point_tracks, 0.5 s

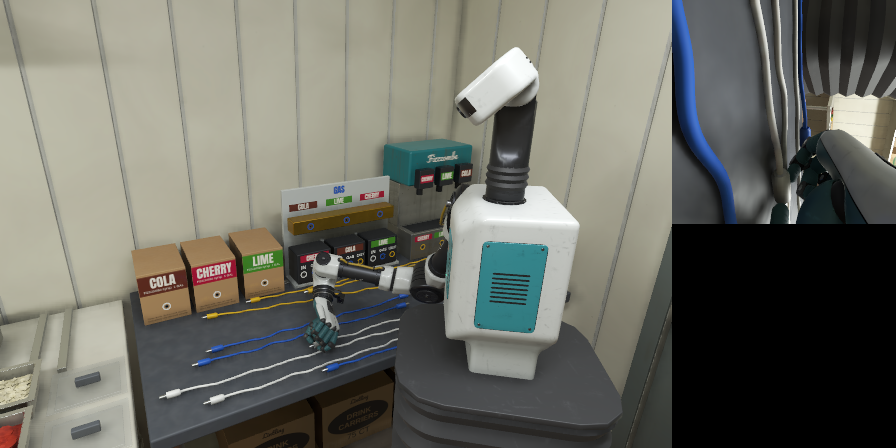R -66 349 1203, -55 81 -20, 65 27 -71, 12, tips 17 28 106, 17 66 107, 6 43 74, -10 40 66, -21 39 59. Base. Camera 753, 0 -94 -35
0: (335.1, 310.9, 1.227)
1: (308.1, 344.6, 1.214)
2: (315.0, 350.0, 1.191)
3: (0.017, 0.028, 0.106)
4: (0.017, 0.066, 0.107)
5: (0.006, 0.043, 0.074)
6: (-0.010, 0.040, 0.066)
7: (-0.021, 0.039, 0.059)
base: (0.000, 0.000, 0.000)

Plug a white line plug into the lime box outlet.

0: (336.1, 311.0, 1.228)
1: (309.5, 345.0, 1.214)
2: (315.5, 349.6, 1.195)
3: (0.017, 0.033, 0.106)
4: (0.017, 0.061, 0.108)
5: (0.006, 0.044, 0.074)
7: (-0.021, 0.040, 0.060)
